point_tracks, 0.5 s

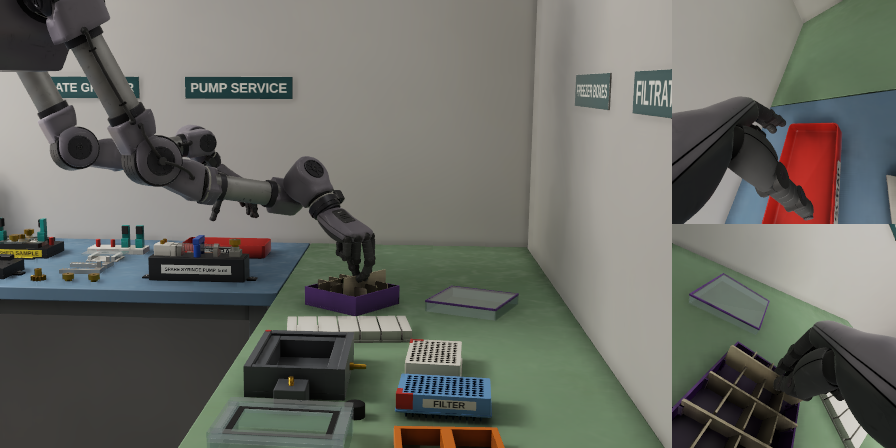R 46 100 1720, 9 99 13, 75 1 -66, 0, tips 15 42 124, 21 54 126, 5 54 125, -12 43 56, -28 40 51. L -264 -24 2245, 0 99 16, -83 9 -55, 96, tips 15 12 123, 26 -105 124, 5 -106 125, -16 -106 122, -40 -102 103. Base. Camera 1290, 0 -99 -16
0: (352.9, 213.6, 1.705)
1: (354.5, 273.3, 1.727)
2: (362.3, 273.8, 1.714)
3: (0.015, 0.042, 0.124)
4: (0.021, 0.054, 0.126)
5: (0.005, 0.054, 0.125)
6: (-0.012, 0.043, 0.056)
7: (-0.028, 0.040, 0.051)
10: (232.3, 167.5, 2.226)
11: (212.6, 215.6, 2.213)
12: (252.8, 212.0, 2.277)
13: (0.015, 0.012, 0.123)
14: (0.026, -0.105, 0.124)
15: (0.005, -0.106, 0.125)
16: (-0.016, -0.106, 0.122)
17: (-0.040, -0.102, 0.103)
base: (0.000, 0.000, 0.000)

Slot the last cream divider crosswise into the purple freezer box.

0: (352.8, 223.8, 1.708)
1: (354.4, 283.2, 1.730)
2: (362.2, 283.8, 1.717)
3: (0.017, 0.056, 0.119)
4: (0.020, 0.046, 0.123)
5: (0.005, 0.049, 0.122)
7: (-0.027, 0.040, 0.051)
